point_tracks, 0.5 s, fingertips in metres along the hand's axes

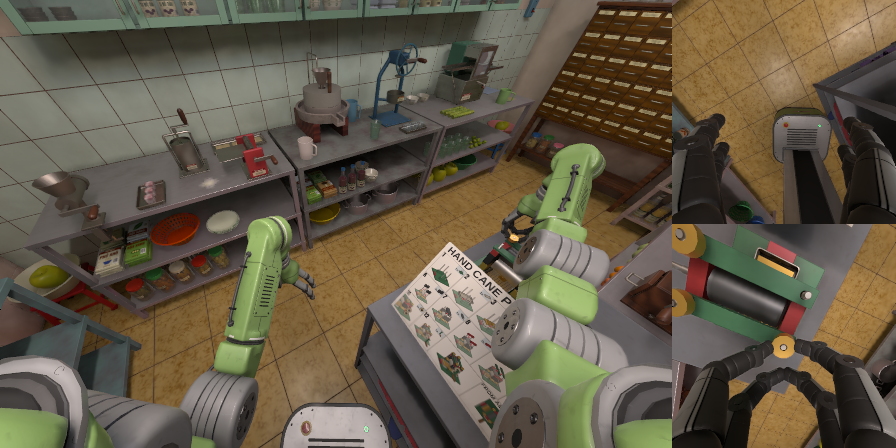R 571 32 712, 0 69 72, -79 -44 42, 18, tips 18 -17 146, 18 17 146, -18 4 146, -18 -5 146. L -145 199 673, 0 69 72, 100 1 -1, 126, tips 18 74 147, 18 -74 147, -18 -74 147, -18 74 147. Base. Camera 712, 0 -69 -72
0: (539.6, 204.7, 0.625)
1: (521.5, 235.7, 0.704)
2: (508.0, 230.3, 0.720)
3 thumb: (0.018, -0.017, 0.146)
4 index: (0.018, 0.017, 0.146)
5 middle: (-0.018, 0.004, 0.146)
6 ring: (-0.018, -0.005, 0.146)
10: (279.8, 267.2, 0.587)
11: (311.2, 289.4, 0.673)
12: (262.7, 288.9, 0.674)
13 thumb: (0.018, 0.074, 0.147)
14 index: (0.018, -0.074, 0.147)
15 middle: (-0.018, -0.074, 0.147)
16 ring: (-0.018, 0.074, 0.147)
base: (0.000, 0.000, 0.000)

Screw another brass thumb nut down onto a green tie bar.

0: (545.9, 209.2, 0.612)
1: (521.1, 240.3, 0.691)
2: (518.6, 234.7, 0.707)
3 thumb: (0.018, 0.014, 0.128)
4 index: (0.018, -0.026, 0.117)
5 middle: (-0.018, -0.039, 0.110)
6 ring: (-0.018, 0.037, 0.111)
10: (279.6, 267.3, 0.586)
11: (311.0, 289.5, 0.673)
12: (262.5, 289.0, 0.674)
